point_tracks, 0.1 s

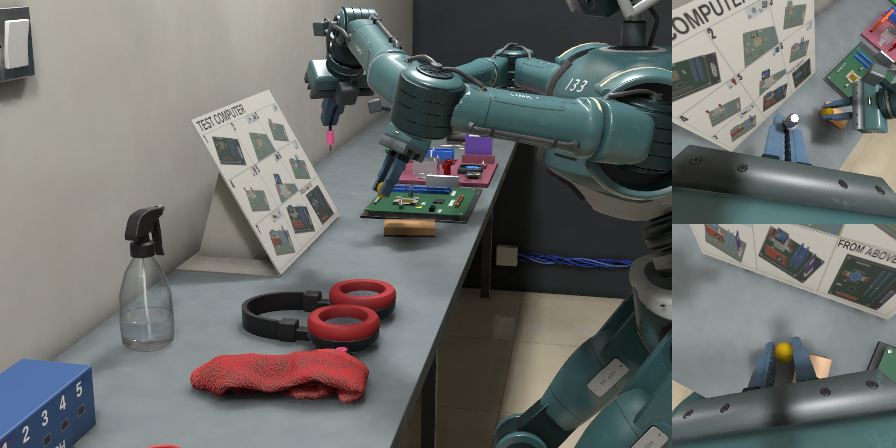R 89 -68 1837, -44 90 7, -35 -24 91, 22. L -11 -185 1669, -21 59 78, 94 -10 32, 4. Base. Camera 510, -1 -97 -26
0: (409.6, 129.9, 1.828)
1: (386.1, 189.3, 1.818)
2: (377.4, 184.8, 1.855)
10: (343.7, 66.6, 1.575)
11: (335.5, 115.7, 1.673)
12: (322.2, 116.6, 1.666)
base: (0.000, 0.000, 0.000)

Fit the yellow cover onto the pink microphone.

0: (405.6, 128.4, 1.809)
1: (380.4, 187.6, 1.804)
2: (374.3, 184.5, 1.831)
10: (349.5, 93.5, 1.580)
11: (338.6, 141.0, 1.677)
12: (327.9, 141.9, 1.670)
